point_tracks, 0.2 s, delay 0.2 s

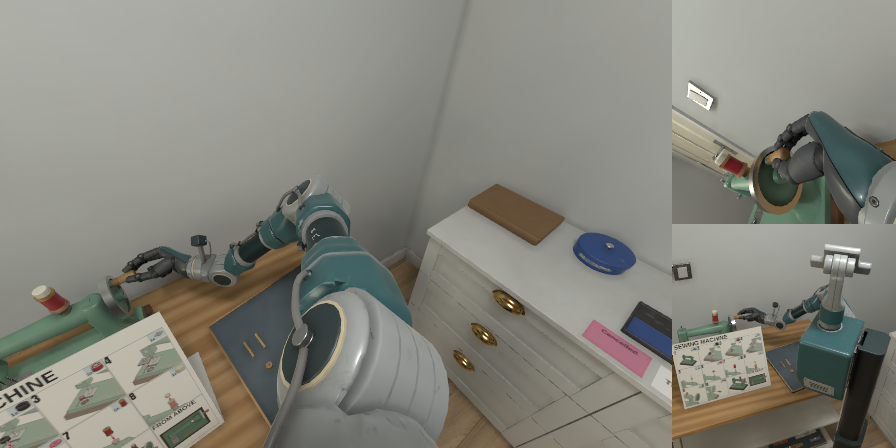R -488 120 675, -83 42 -37, -56 -56 61, 11, tips 16 33 124, 24 57 125, 7 61 125, -10 43 56, -22 42 51. Base. Head -80 43. Camera 753, 0 -73 -68
0: (182.7, 250.4, 0.720)
1: (131.8, 277.7, 0.665)
2: (130.2, 268.8, 0.684)
3: (0.016, 0.033, 0.124)
4: (0.024, 0.057, 0.125)
5: (0.007, 0.061, 0.125)
6: (-0.010, 0.043, 0.056)
7: (-0.022, 0.042, 0.051)
base: (0.000, 0.000, 0.000)
head: (-1.398, 0.745)

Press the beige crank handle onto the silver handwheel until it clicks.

0: (179.7, 251.9, 0.716)
1: (128.0, 278.0, 0.665)
2: (127.0, 272.3, 0.677)
3: (0.018, 0.057, 0.115)
4: (0.022, 0.046, 0.121)
5: (0.006, 0.047, 0.119)
7: (-0.021, 0.041, 0.051)
